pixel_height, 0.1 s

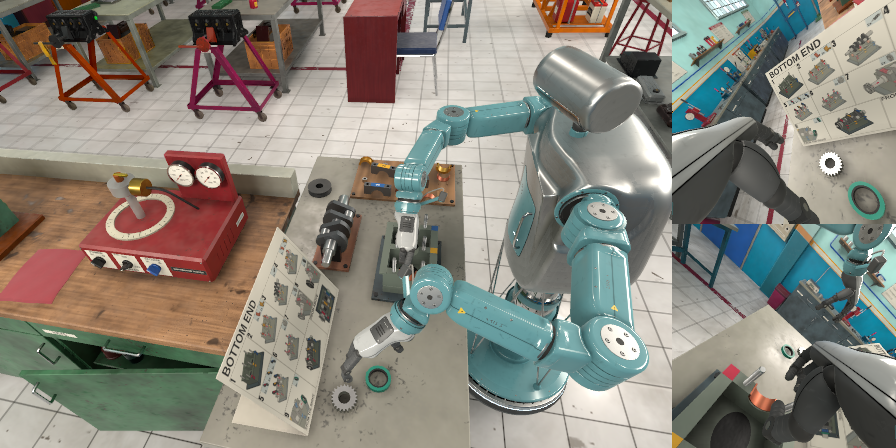R 132 804 670, 0 100 -1, -26 -1 -97, 21, tips 16 22 106, 17 72 107, 6 43 69. L 20 740 364, 0 100 0, 92 0 40, 96, tips 15 12 123, 21 -106 124, 4 -106 125. Base. Camera 938, -5 70 71, 100 7 0

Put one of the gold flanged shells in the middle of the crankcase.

R410241184500525500501t500500500i500500500m500500505 L373359198 B500500500
